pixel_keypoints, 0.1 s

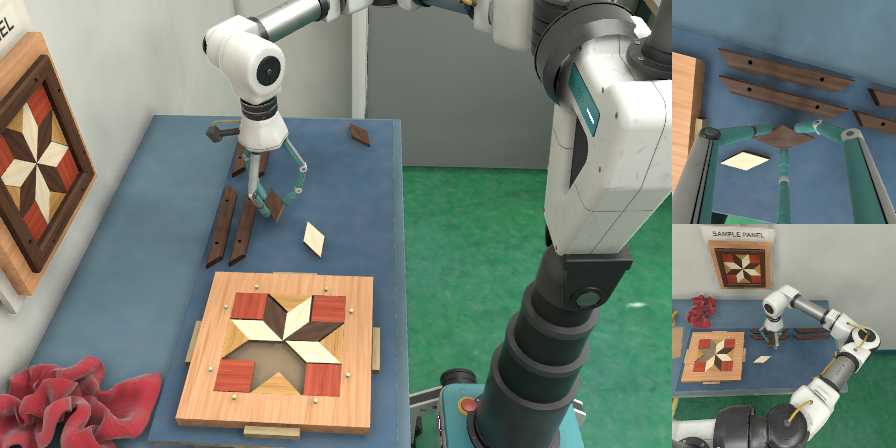R -121 -40 1116, 2 72 69, 33 -66 68, 40, tips 0 -27 198, 22 12 199, -23 14 199. Base. Camera 799, -2 -72 -70

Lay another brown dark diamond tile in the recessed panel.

R429417446433508452443484445t500505499i492497498m509495498 B500500500
